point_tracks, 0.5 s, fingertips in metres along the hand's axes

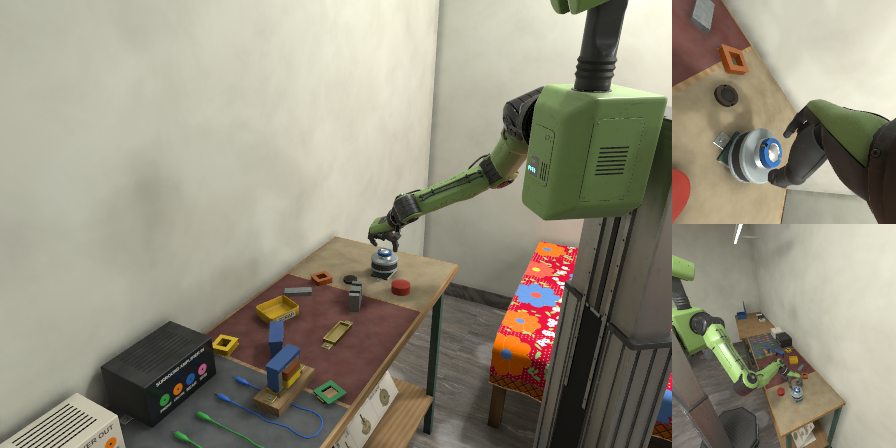R 160 72 1623, 24 67 70, -83 -23 50, 38, tips 15 10 124, 15 83 125, 6 44 74, -10 40 66. Camera 816, -1 -92 -40
0: (377.3, 220.3, 1.539)
1: (391.7, 247.3, 1.609)
2: (376.0, 242.8, 1.638)
3 thumb: (0.015, 0.010, 0.124)
4 index: (0.015, 0.083, 0.125)
5 middle: (0.006, 0.044, 0.074)
6 ring: (-0.010, 0.040, 0.066)

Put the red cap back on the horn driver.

0: (386.4, 230.5, 1.506)
1: (394.0, 250.8, 1.604)
2: (376.3, 252.3, 1.604)
5 middle: (0.006, 0.043, 0.075)
